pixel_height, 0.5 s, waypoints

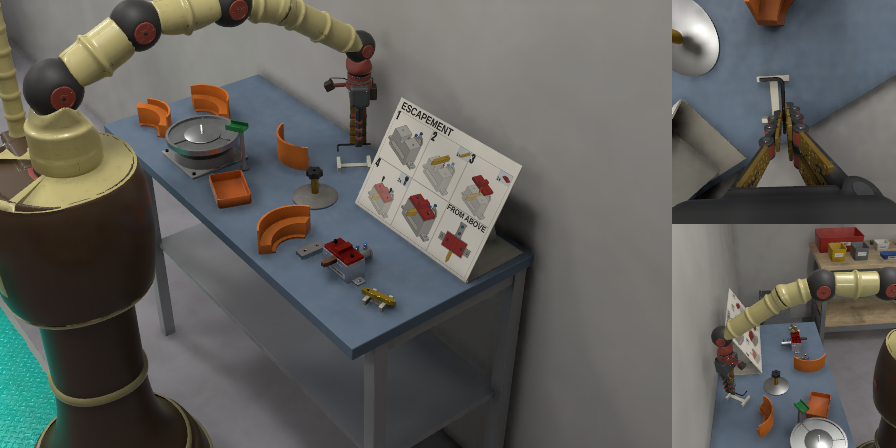R 43 1306 2247, -1 100 0, -5 0 100, 5. Base. Camera 1380, -1 58 82, 100 1 0

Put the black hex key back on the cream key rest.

R357143059500500500495 B500500500
